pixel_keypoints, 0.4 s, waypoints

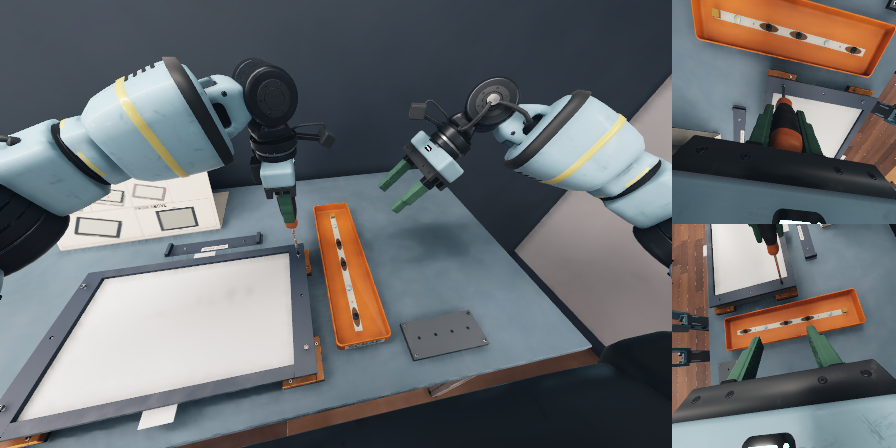R 112 -59 456, -64 62 46, -18 -70 69, 62. L -94 -27 444, 1 71 70, 15 69 -70, 29. Base. Head -10 45. Camera 493, 0 -71 -70

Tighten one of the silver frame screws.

R604388501561475500547439500 L440395505447482532455475477 B500500500
